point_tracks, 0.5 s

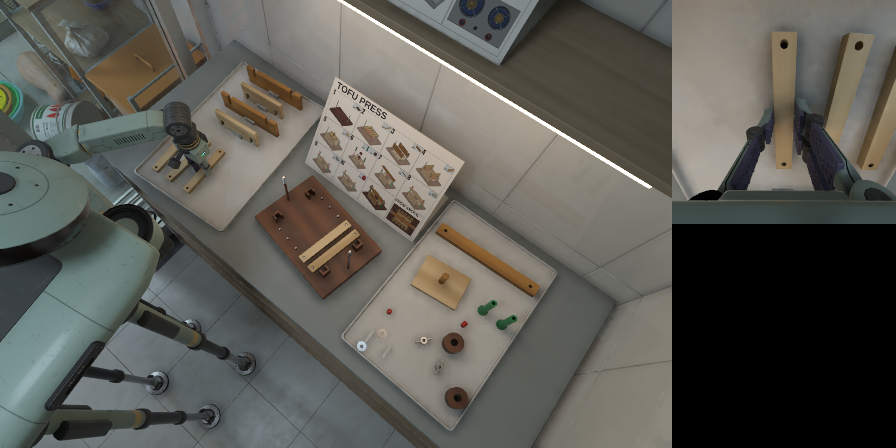R -411 -173 1358, -1 39 92, -83 -51 21, 23. Base. Camera 1212, 1 -39 -92
0: (191.0, 145.7, 1.248)
1: (207.7, 170.6, 1.354)
2: (197.0, 163.8, 1.363)
base: (0.000, 0.000, 0.000)

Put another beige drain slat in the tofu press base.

0: (187.7, 135.0, 1.188)
1: (204.5, 161.3, 1.295)
2: (195.3, 155.6, 1.302)
